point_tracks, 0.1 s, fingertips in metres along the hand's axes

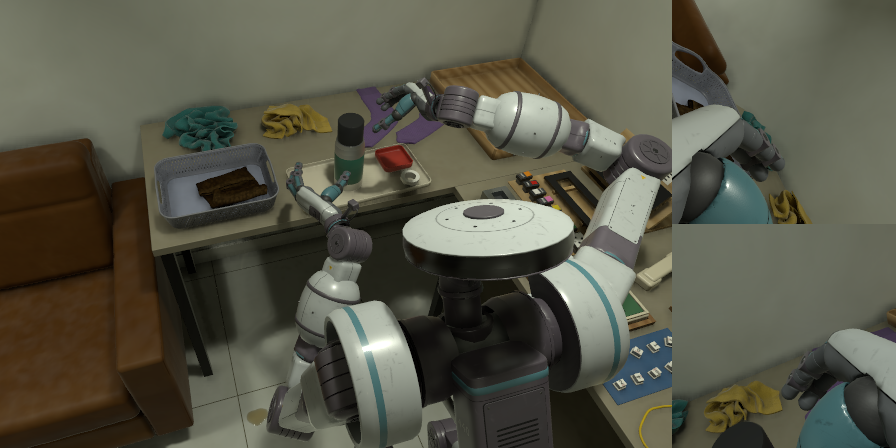R 123 -297 1390, -77 32 55, 18 -72 67, 96, tips 21 0 153, 30 116 155, 6 116 154. L -38 -137 1383, 19 -71 68, 98 15 -12, 110, tips 21 7 153, 30 -123 155, 6 -123 154. Base. Camera 1890, 2 -68 -73
0: (418.5, 92.6, 1.324)
1: (377.8, 125.8, 1.351)
2: (382.9, 101.2, 1.430)
3 thumb: (0.021, 0.000, 0.153)
4 index: (0.030, 0.116, 0.155)
5 middle: (0.006, 0.116, 0.154)
10: (311.0, 202.3, 1.301)
11: (344.6, 175.4, 1.375)
12: (297.3, 168.9, 1.391)
13 thumb: (0.021, 0.007, 0.153)
14 index: (0.030, -0.123, 0.155)
15 middle: (0.006, -0.123, 0.154)
base: (0.000, 0.000, 0.000)

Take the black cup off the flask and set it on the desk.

0: (418.4, 92.6, 1.325)
1: (377.7, 125.8, 1.351)
2: (382.8, 101.2, 1.430)
3 thumb: (0.021, -0.001, 0.153)
4 index: (0.030, 0.116, 0.154)
10: (327.8, 205.7, 1.335)
11: (358.3, 178.5, 1.412)
12: (311.7, 173.1, 1.424)
13 thumb: (0.022, 0.008, 0.153)
14 index: (0.030, -0.123, 0.154)
